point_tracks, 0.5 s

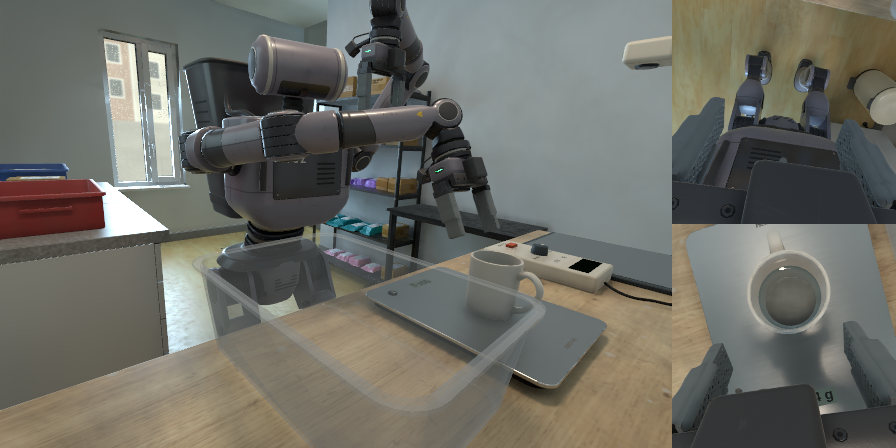R 243 6 599, 23 96 -17, -82 9 -57, 94. L 99 -260 762, -4 97 23, -76 12 -63, 94. Camera 292, 4 -97 -23
0: (453.4, 163.0, 0.619)
1: (490.8, 223.3, 0.631)
2: (452.7, 229.7, 0.567)
10: (383.3, 48.4, 0.734)
11: (361.1, 104.2, 0.726)
12: (395.8, 109.2, 0.798)

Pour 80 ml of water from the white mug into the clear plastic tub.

0: (451.6, 182.7, 0.617)
1: (496.0, 240.7, 0.618)
2: (457.5, 249.5, 0.553)
10: (383.3, 48.4, 0.734)
11: (361.1, 104.1, 0.726)
12: (395.8, 109.2, 0.798)
